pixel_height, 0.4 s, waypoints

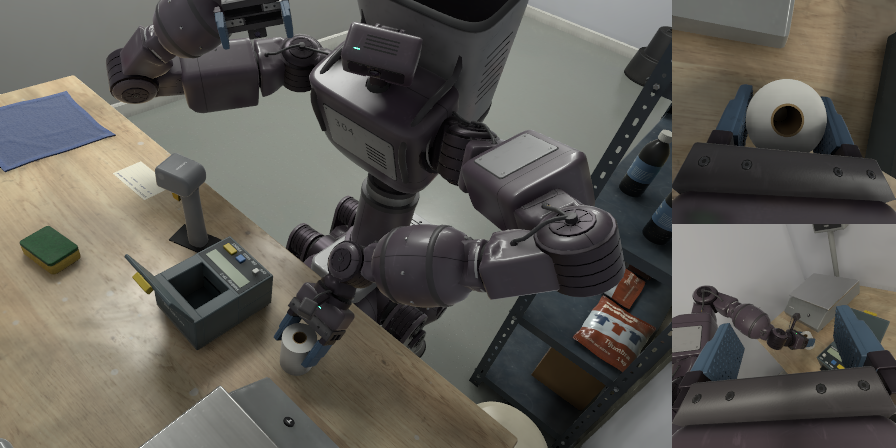R -84 349 818, 20 7 -98, -96 23 -18, 94. L 34 759 499, -46 75 -47, -72 0 69, 60. Camera 807, 9 68 73, 99 -13 0

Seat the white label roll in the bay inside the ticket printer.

L299341060505503495497
